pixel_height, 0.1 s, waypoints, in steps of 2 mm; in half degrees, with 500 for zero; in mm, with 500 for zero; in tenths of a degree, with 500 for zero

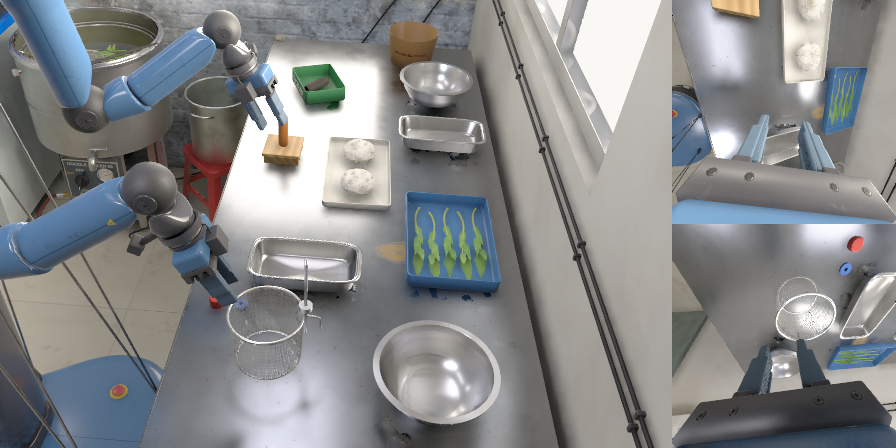R -145 757 742, 42 91 4, -9 -1 100, 36. L -111 743 1240, 42 91 -1, 87 -41 -26, 42. Base. Camera 1796, 3 64 77, 100 -4 0

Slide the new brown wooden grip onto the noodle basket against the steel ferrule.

R232312489502527493500 L272118522489468497500 B500499500
